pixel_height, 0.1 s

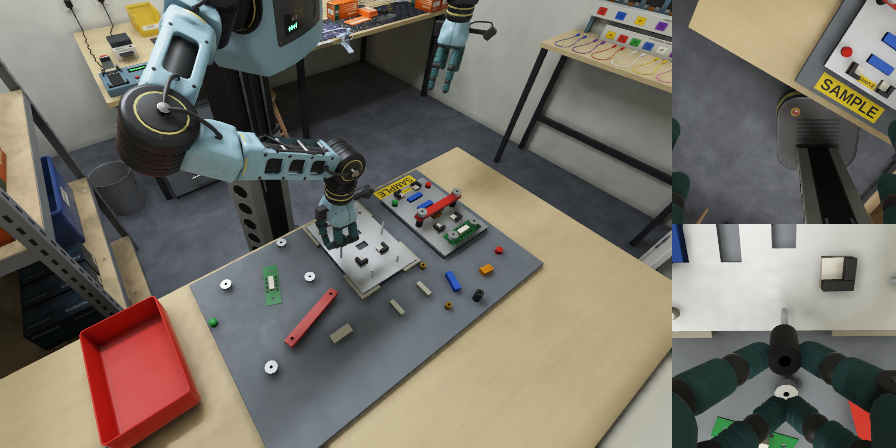R -7 606 489, -7 100 -5, 57 0 -82, 11, tips 18 -13 130, 19 14 130, -19 6 130, -19 -4 130. L 283 401 878, 0 100 0, -42 0 -91, 112, tips 19 66 131, 19 -66 131, -19 -66 131, -19 66 131. Base. Camera 716, -1 75 66, 100 1 0

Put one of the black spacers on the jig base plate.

R334240106500500499489t500511495i500482492m500483490r500517490 L444074315500500500500
